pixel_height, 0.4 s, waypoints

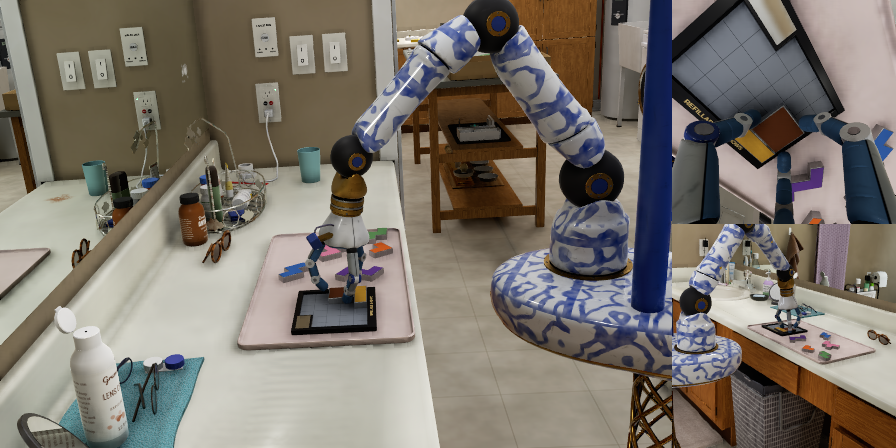R -35 557 1254, -16 99 2, -39 -8 92, 54, tips 0 -38 147, 24 14 144, -34 20 146. Base. Camera 591, -2 33 94, 100 7 0

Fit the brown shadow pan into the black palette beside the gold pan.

R337281043500500500504t500500500i507504502m501500501
